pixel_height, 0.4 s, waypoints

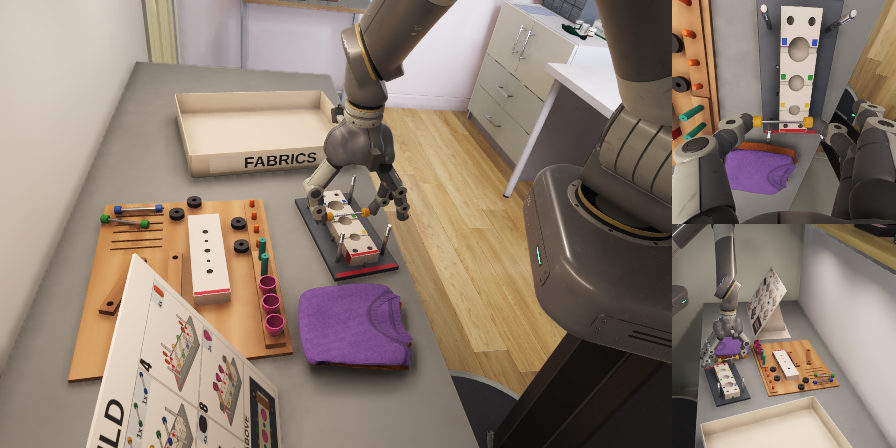R 90 486 652, 3 100 2, 94 -3 35, 78, tips 0 -53 176, 30 98 175, 0 49 178, -30 94 177. Camera 588, 9 62 78, 99 -14 0

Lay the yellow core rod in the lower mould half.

R358224065500500499485t500513499i500500500m500480497r500500500
